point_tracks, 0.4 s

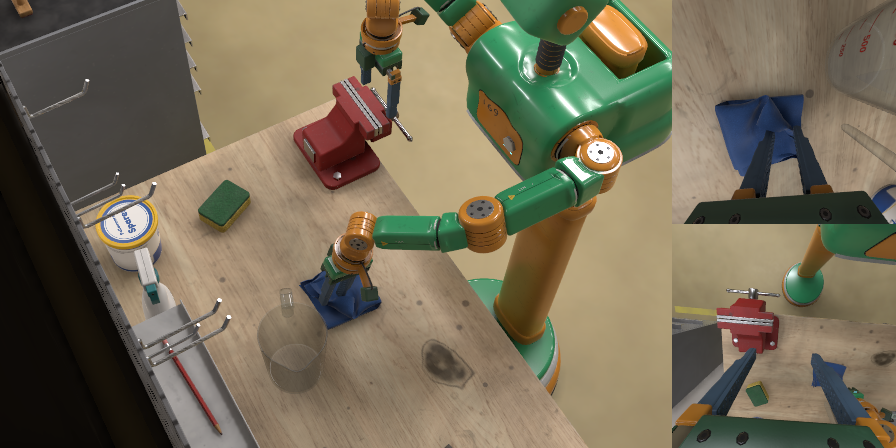R 78 -236 1731, 1 54 84, 49 73 -47, 80. L -6 134 1782, -22 53 82, -86 30 -42, 26. Camera 1602, 0 -54 -84
0: (379.7, 47.6, 1.630)
1: (363.8, 75.4, 1.755)
2: (391.8, 112.1, 1.707)
10: (346.2, 262.9, 1.684)
11: (321.0, 298.7, 1.773)
12: (342.2, 290.6, 1.792)

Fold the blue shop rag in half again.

0: (379.7, 47.7, 1.630)
1: (363.8, 75.4, 1.755)
2: (391.8, 112.2, 1.707)
10: (341.6, 267.8, 1.681)
11: (310.6, 303.1, 1.764)
12: (331.4, 296.1, 1.787)
